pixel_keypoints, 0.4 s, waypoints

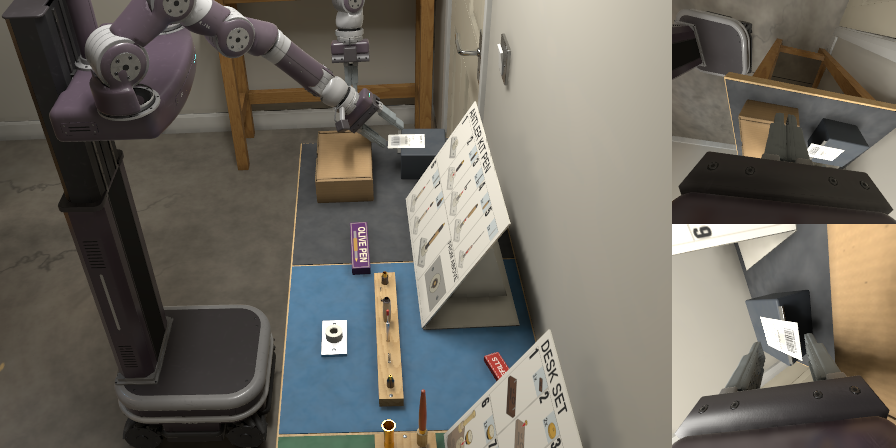R 133 -225 1921, 78 51 36, -62 58 53, 57. L 41 -349 2013, 5 92 40, 100 -4 -4, 4. Base. Camera 1153, -6 -77 -63

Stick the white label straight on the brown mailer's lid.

R517324501565350501544380501 L513227500521297500508298500 B500500500
